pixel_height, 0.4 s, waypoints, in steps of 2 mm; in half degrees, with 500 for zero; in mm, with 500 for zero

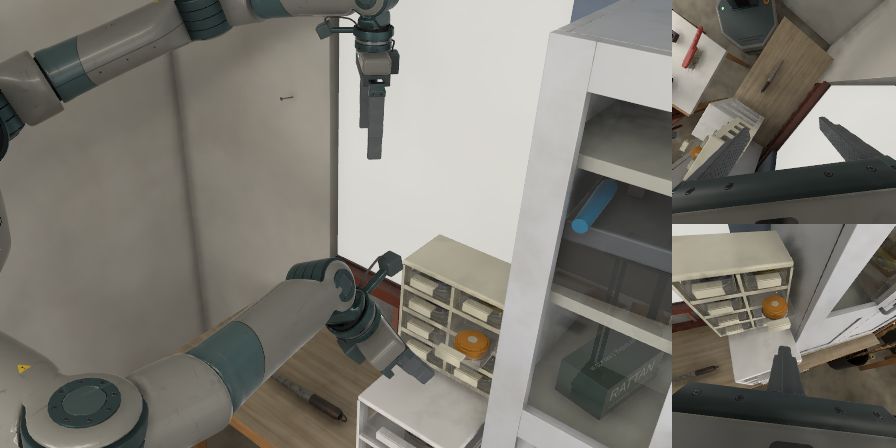R 131 709 751, 57 78 25, 40 0 -92, 0. L 65 516 1166, 0 100 0, -7 0 100, 128. Camera 1806, 0 52 86, 100 0 0

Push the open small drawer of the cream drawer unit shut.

R429365548500500500500 L369135645500500500500
